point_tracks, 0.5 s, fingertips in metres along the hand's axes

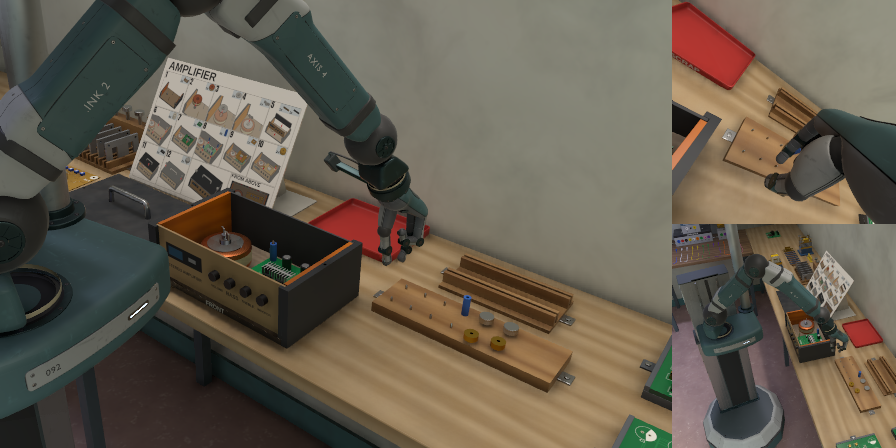R 98 52 1134, -15 92 35, 78 -10 61, 8, tips 15 30 125, 16 63 125, 7 43 74. Base. Camera 722, 5 -88 -48
0: (408.2, 185.7, 1.092)
1: (388.1, 255.6, 1.126)
2: (400.5, 253.4, 1.143)
3 thumb: (0.015, 0.030, 0.125)
4 index: (0.016, 0.063, 0.125)
5 middle: (0.007, 0.043, 0.074)
base: (0.000, 0.000, 0.000)

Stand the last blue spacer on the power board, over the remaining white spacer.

0: (472.2, 207.0, 1.109)
1: (451.9, 272.5, 1.156)
2: (464.8, 269.9, 1.168)
3 thumb: (0.015, 0.031, 0.125)
4 index: (0.015, 0.063, 0.125)
5 middle: (0.006, 0.043, 0.074)
